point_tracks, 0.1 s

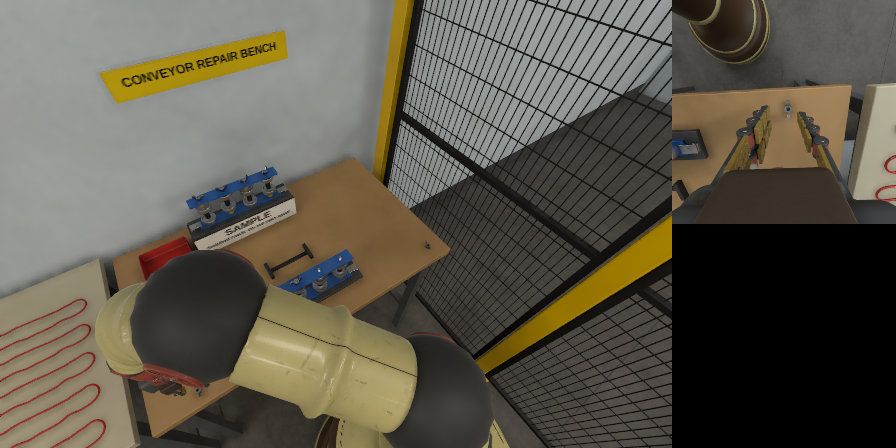R -364 402 774, 1 62 79, -85 42 -32, 44. Base. Camera 937, 1 -62 -78
0: (170.2, 371.2, 0.680)
1: (203.2, 375.2, 0.785)
2: (177.9, 390.0, 0.764)
base: (0.000, 0.000, 0.000)

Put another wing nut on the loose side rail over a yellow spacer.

0: (171.6, 372.2, 0.687)
1: (203.7, 376.3, 0.792)
2: (178.5, 391.0, 0.771)
